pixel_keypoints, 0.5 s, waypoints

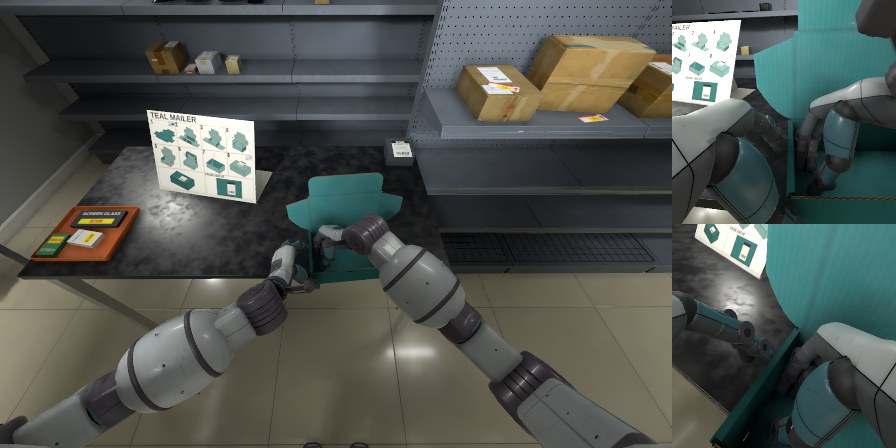R -49 111 827, -32 74 59, -30 -67 68, 32, tips 21 30 154, 31 82 154, 7 83 152. L -85 126 770, 42 26 87, 38 82 -43, 103, tips 21 4 154, 35 -118 155, 6 -121 154. Base. Head 0 52. Camera 1474, 0 -62 -78

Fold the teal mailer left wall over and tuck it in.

R496513509486564502481543510t500500500i500512501m498507505 L451549492481589492469528492i497499499m500500500 B500500500
